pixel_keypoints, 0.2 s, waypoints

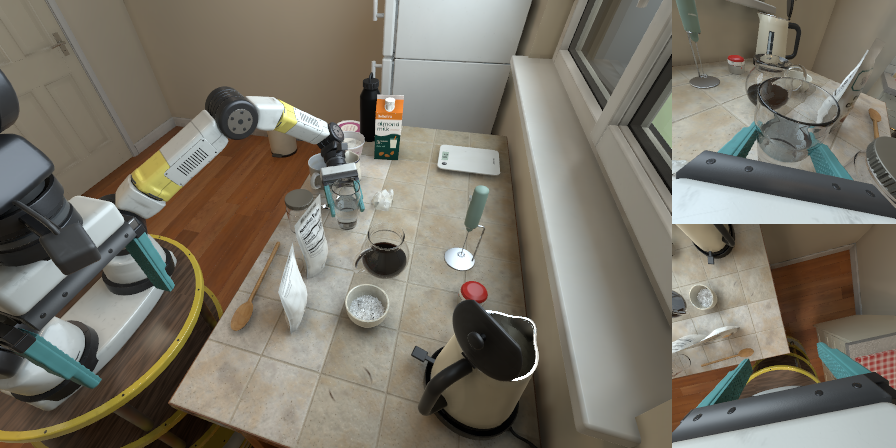R -239 114 372, 5 72 70, -30 68 -67, 110. L 35 -43 987, 22 92 -31, -97 19 -12, 79. Camera 733, -5 -71 -70

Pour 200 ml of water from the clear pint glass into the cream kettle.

R224546499328580500245732500 L503416478500472479524465476
